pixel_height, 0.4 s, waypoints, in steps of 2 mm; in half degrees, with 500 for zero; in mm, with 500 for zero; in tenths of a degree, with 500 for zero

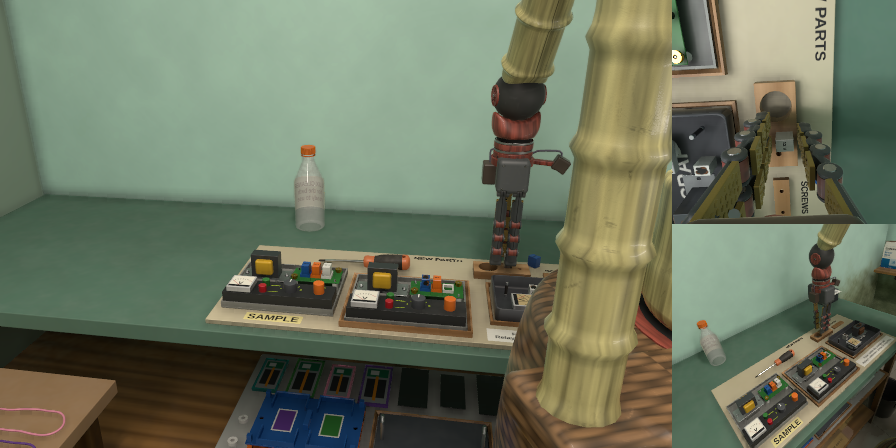R 297 439 960, 0 100 0, 18 0 98, 26. Base. Camera 1375, 0 37 93, 100 1 0

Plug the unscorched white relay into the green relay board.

R514250468500499500500 B500500500
